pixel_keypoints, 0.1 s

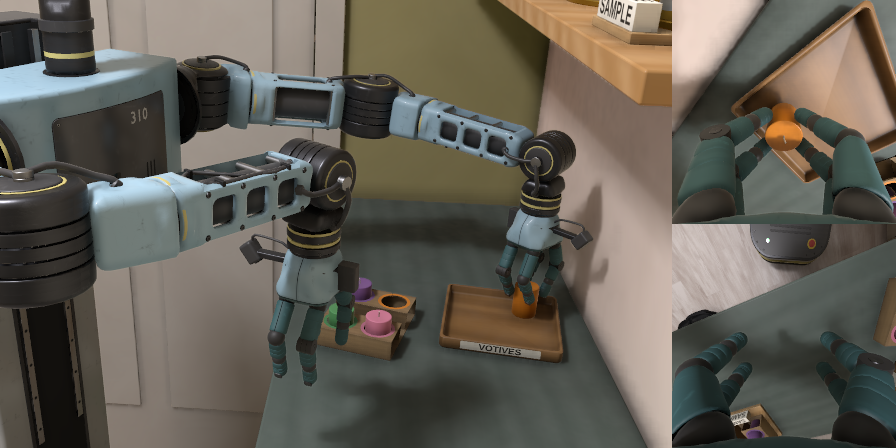R -28 148 876, -3 92 40, 40 -36 84, 74, tips 19 -45 131, 19 45 131, -19 44 131, -19 -44 131. L 304 102 1182, -4 92 39, -76 23 -61, 21, tips 19 18 131, 19 -19 131, -19 -20 131, -19 19 131. Base. Camera 593, 3 -92 -39

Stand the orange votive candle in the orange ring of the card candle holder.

R477550500457719498492656502t500500500i500501500m500500500r500500500 L699491501684598505692592496t500497500i500507498m500507498r500493498 B500500500
